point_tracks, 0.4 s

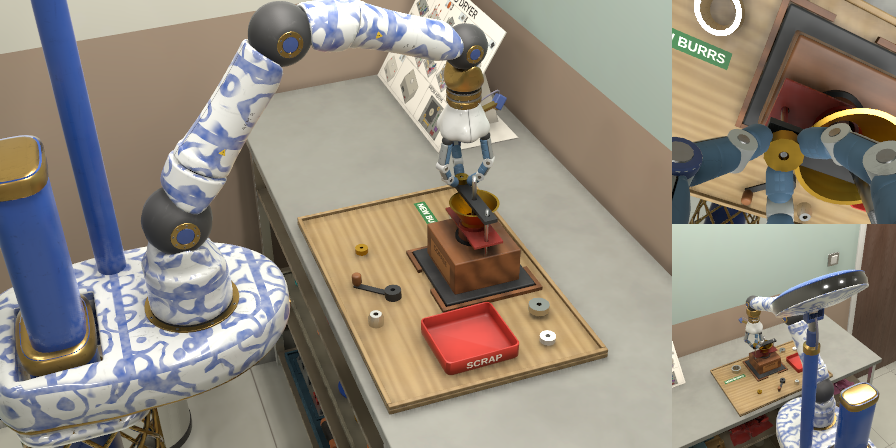R 225 -86 1733, 6 81 58, 18 56 -81, 18, tips 0 -17 146, 13 11 146, -16 6 146. Base. Camera 1115, -6 -82 -57
0: (462.4, 115.8, 1.664)
1: (458.2, 169.5, 1.748)
2: (464.2, 180.5, 1.718)
3: (0.000, -0.017, 0.146)
4: (0.013, 0.011, 0.146)
5: (-0.016, 0.006, 0.146)
base: (0.000, 0.000, 0.000)

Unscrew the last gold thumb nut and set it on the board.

0: (462.4, 115.8, 1.663)
1: (459.0, 171.6, 1.741)
2: (463.2, 178.2, 1.723)
3: (0.000, 0.005, 0.134)
4: (-0.008, -0.011, 0.129)
5: (0.015, -0.003, 0.127)
